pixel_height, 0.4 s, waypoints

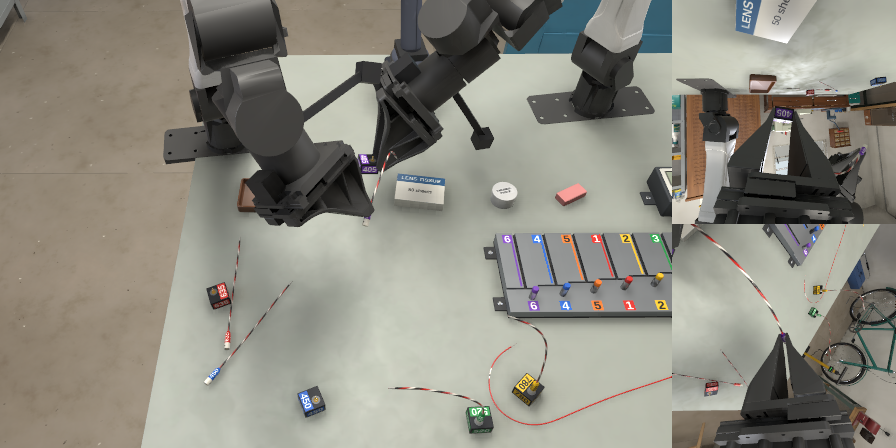R 28 526 433, 50 81 -30, 65 -58 -50, 6. L 60 598 574, -75 60 -25, 14 -22 -96, 24. Camera 692, 0 79 61, 100 1 0

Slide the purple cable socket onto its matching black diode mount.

R375180193526519466494 L404186138467489511490
